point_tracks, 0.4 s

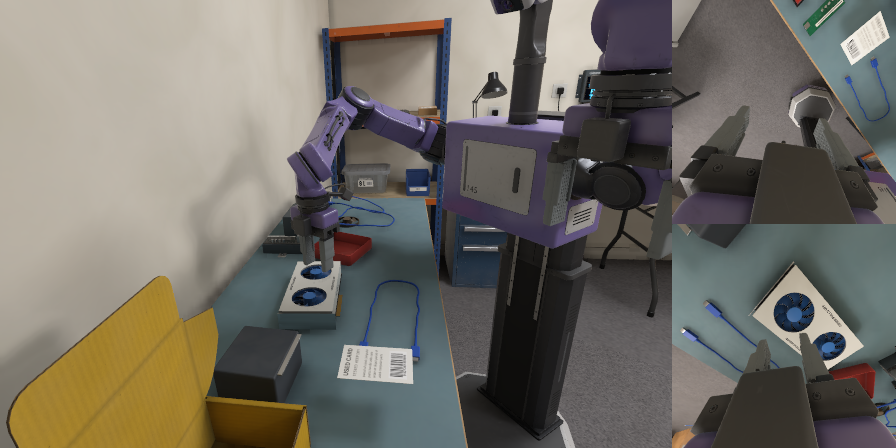R -39 81 815, 6 92 38, -76 -20 62, 44. L 283 3 398, 6 93 37, -49 -30 82, 94. Base. Camera 507, -6 -93 -37
0: (312.5, 208.2, 0.770)
1: (328.1, 264.2, 0.795)
2: (306.6, 256.4, 0.834)
10: (628.1, 107.7, 0.354)
11: (550.4, 211.1, 0.445)
12: (667.3, 244.1, 0.351)
base: (0.000, 0.000, 0.000)

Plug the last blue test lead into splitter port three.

0: (342.2, 240.3, 0.699)
1: (360.3, 297.5, 0.734)
2: (330.7, 294.0, 0.752)
10: (628.3, 107.6, 0.354)
11: (550.5, 211.0, 0.445)
12: (667.4, 244.0, 0.351)
